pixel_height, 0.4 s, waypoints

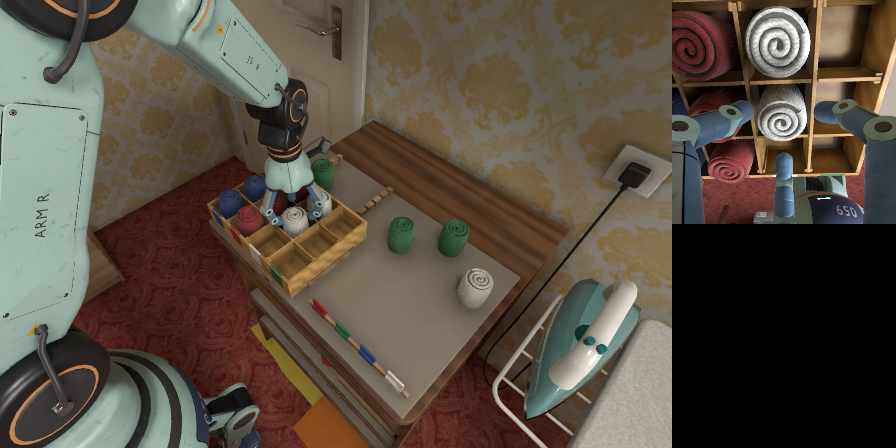R -94 568 512, 0 100 0, 21 0 -98, 61, tips 0 -39 146, 33 19 146, -33 19 146. Base. Camera 684, -1 77 64, 100 1 0

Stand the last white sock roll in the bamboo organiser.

R357222139500500500501t500500500i500501500m499501500 B500500500
